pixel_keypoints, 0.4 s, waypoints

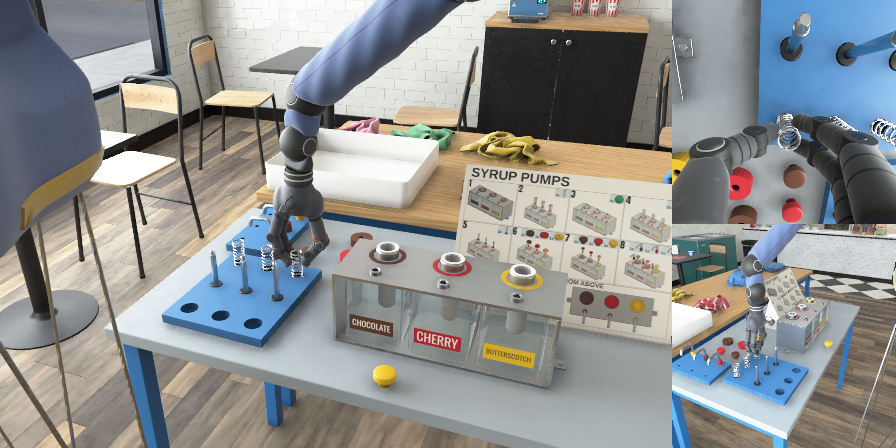R -82 71 1356, -3 89 45, -93 -19 32, 14, tips 0 -18 176, 15 19 178, -15 19 178. Base. Camera 727, -2 -90 -44

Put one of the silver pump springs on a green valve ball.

R468427468472506471463503468t500520491i500483493m500485494 B500500500
